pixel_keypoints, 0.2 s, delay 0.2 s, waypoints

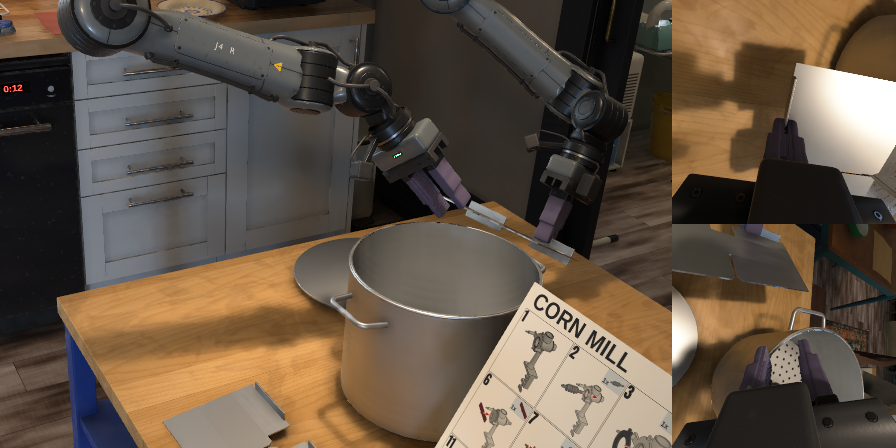R 165 -32 1355, 62 74 26, 63 -28 -72, 32. L 340 17 1521, -40 91 6, -62 -23 -75, 1. Base. Camera 805, 6 -89 -45

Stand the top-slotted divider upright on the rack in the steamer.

R556381512599474513625449519 L738413500705512501710515499 B500500500
